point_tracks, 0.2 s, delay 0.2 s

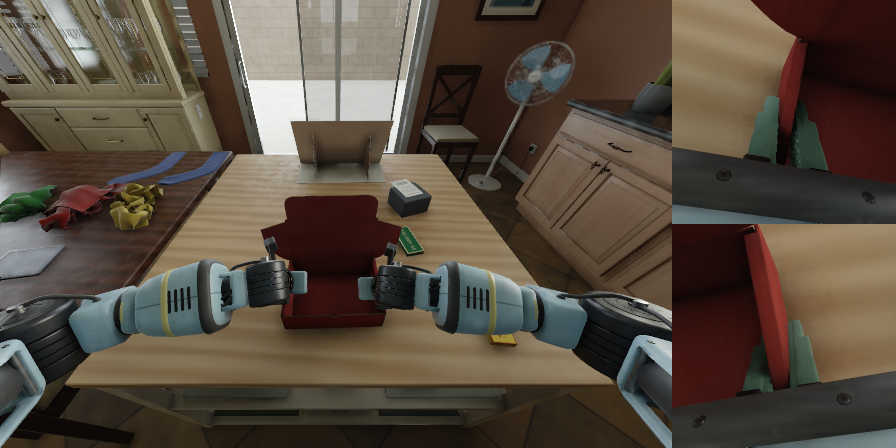R 107 175 609, -1 29 96, 100 -3 2, 9. L -122 156 595, -1 25 97, 100 -2 2, 11. Base. Head 0 42. Camera 560, 0 -74 -67
0: (384.0, 286.8, 0.494)
1: (368.9, 287.6, 0.609)
2: (379.7, 287.3, 0.609)
10: (278.6, 282.0, 0.478)
11: (294.8, 281.5, 0.595)
12: (283.0, 281.8, 0.594)
base: (0.000, 0.000, 0.000)
head: (0.001, 0.733)

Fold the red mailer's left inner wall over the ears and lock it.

0: (383.6, 290.8, 0.499)
1: (369.1, 290.0, 0.615)
2: (379.2, 289.6, 0.615)
10: (278.4, 287.7, 0.493)
11: (293.8, 287.0, 0.609)
12: (283.6, 287.3, 0.609)
head: (-0.001, 0.734)
